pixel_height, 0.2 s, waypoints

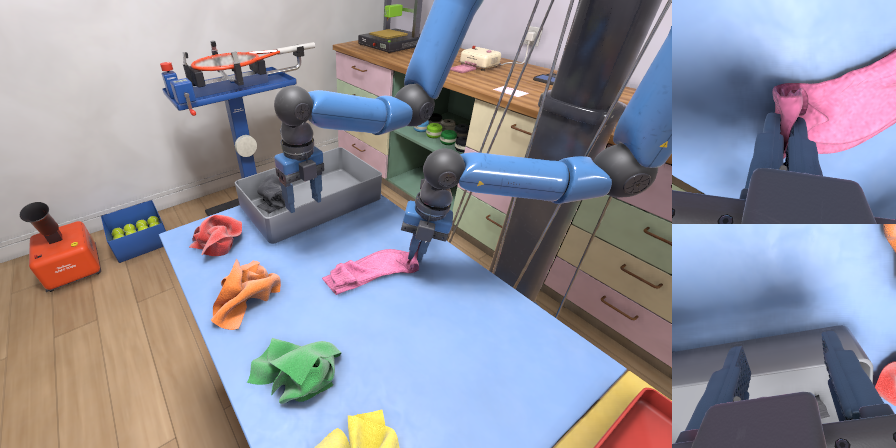R -91 479 704, 0 100 0, -83 0 -56, 60. L 163 568 612, -12 99 4, -95 -13 28, 8. Base. Camera 607, -2 62 79, 100 3 0

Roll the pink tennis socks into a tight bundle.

R302200128 L413251043496497486499 B500500500
